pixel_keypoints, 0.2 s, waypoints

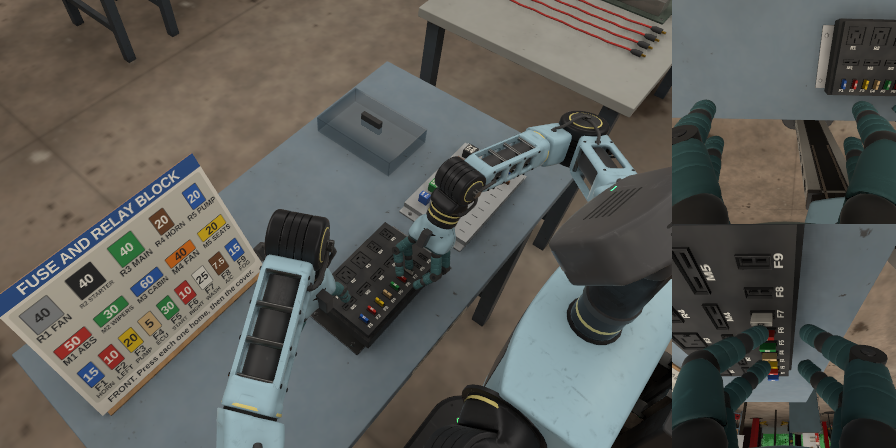R 155 98 1078, -29 79 54, 75 54 -39, 25, tips 18 -20 130, 19 21 131, -19 21 131, -19 -21 131. L -43 146 842, 2 58 82, 66 -62 42, 112, tips 19 66 131, 19 -66 131, -19 -66 131, -19 66 131. Base. Camera 1026, -2 -58 -82

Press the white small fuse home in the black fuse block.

R599505508565564508587587506t500499501i500499500m500500500r500501500 L467582501 B500500500
